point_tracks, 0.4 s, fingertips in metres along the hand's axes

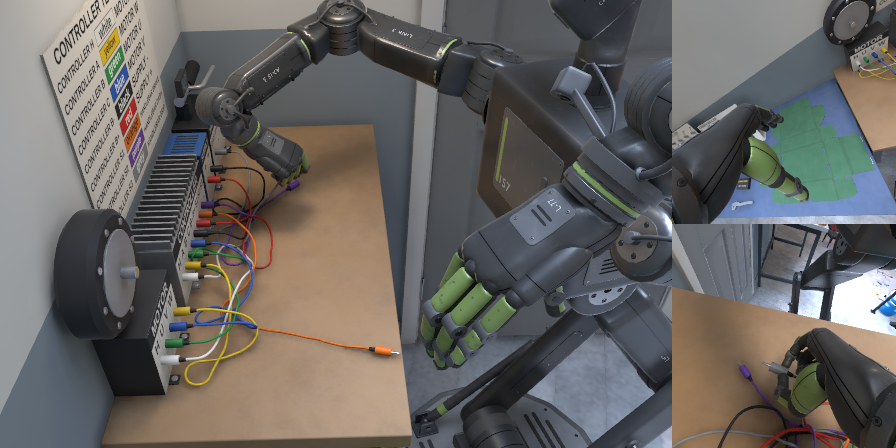R -103 -99 1239, -2 48 88, 97 22 -9, 1, tips 18 35 106, 19 57 108, 7 45 63, -10 42 56, -22 42 51. L 138 83 535, 2 78 63, 96 -18 19, 96, tips 15 12 123, 21 -106 124, 4 -106 125, -13 -107 122, -28 -104 102. Base. Camera 1634, -2 -78 -63
0: (280.8, 137.9, 1.134)
1: (278.9, 172.7, 1.240)
2: (289.1, 174.9, 1.238)
3 thumb: (0.018, 0.035, 0.106)
4 index: (0.019, 0.057, 0.108)
5 middle: (0.007, 0.045, 0.063)
6 ring: (-0.010, 0.042, 0.056)
7 little: (-0.022, 0.042, 0.051)
10: (515.7, 208.9, 0.459)
11: (553.8, 304.7, 0.546)
12: (431.2, 333.1, 0.524)
13 thumb: (0.015, 0.012, 0.123)
14 index: (0.021, -0.106, 0.124)
15 middle: (0.004, -0.106, 0.125)
16 ring: (-0.013, -0.107, 0.122)
17 little: (-0.028, -0.104, 0.102)
base: (0.000, 0.000, 0.000)

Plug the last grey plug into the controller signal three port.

0: (281.6, 135.0, 1.131)
1: (263.6, 174.2, 1.222)
2: (273.3, 174.0, 1.230)
3 thumb: (0.019, 0.044, 0.101)
4 index: (0.020, 0.047, 0.102)
5 middle: (0.007, 0.045, 0.062)
6 ring: (-0.010, 0.044, 0.055)
7 little: (-0.022, 0.043, 0.050)
10: (516.1, 209.1, 0.459)
11: (553.9, 304.9, 0.546)
12: (431.2, 333.1, 0.524)
